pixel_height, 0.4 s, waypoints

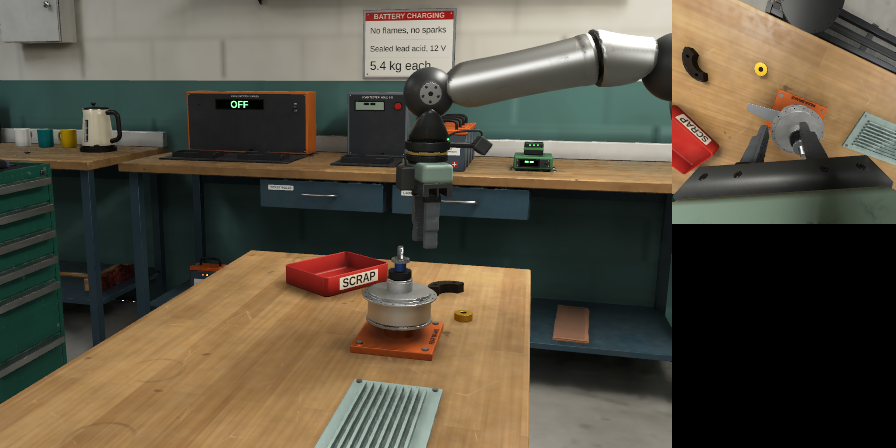R 140 246 1077, 0 100 0, 19 0 -98, 44. Camera 406, 0 21 98, 100 0 0

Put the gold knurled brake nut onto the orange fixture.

R448268097500423500500
